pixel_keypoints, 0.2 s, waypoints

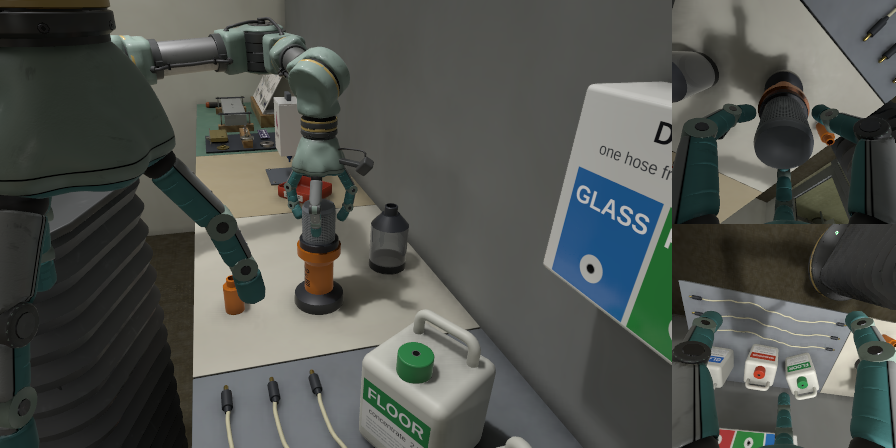R -129 54 263, -2 90 44, 7 -44 89, 142, tips 0 -82 147, 71 41 147, -71 41 147. L -30 -11 808, -2 90 44, -7 44 -89, 71, tips 0 44 146, 38 -22 146, -38 -22 146. Base. Camera 526, 2 -90 -44

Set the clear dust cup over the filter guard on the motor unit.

R224324500178818499332535500 L482387497478505490485468504t500509500i508496500m492496500 B500500500
